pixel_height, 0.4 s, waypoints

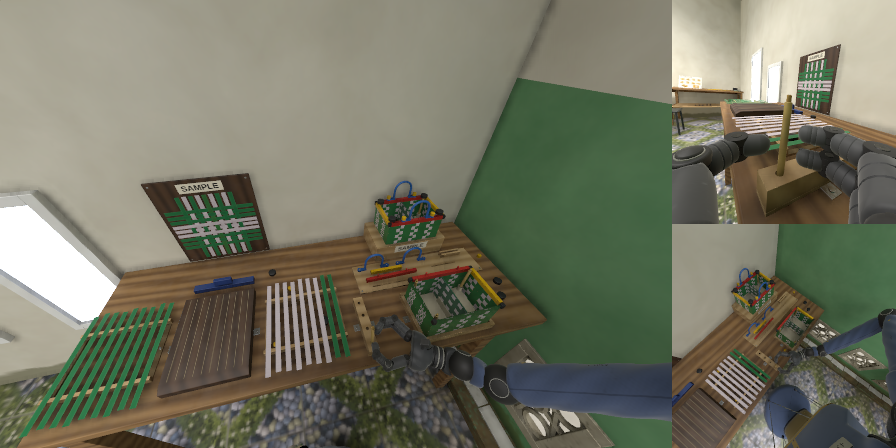R 119 745 319, -95 -2 31, 31 -2 95, 31, tips 0 -28 159, 15 26 161, -15 26 160. Base. Camera 827, 0 64 76, 100 1 0

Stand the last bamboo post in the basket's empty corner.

R386336107500500500499t500500500i500500500m500500500 B500500500
